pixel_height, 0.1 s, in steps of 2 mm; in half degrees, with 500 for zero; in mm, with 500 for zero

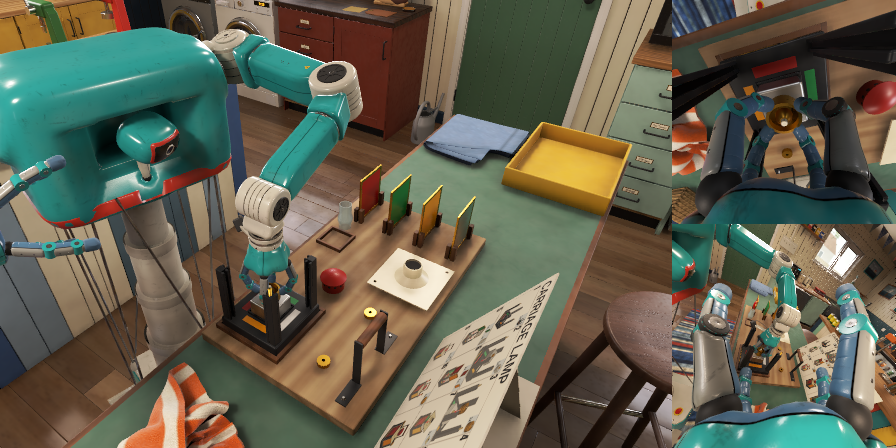R -340 354 499, 71 7 70, 66 26 -70, 126, tips 0 -73 123, 72 0 123, 0 72 123, -72 0 123. L -117 655 662, -3 100 7, 6 -7 100, 34, tips 0 24 123, 24 0 123, 0 -24 122, -24 0 123. Camera 1628, 1 60 80, 100 -2 0

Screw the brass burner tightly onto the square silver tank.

R063207637 L268288486499522500485t500490496i486501495m498514494r515501494
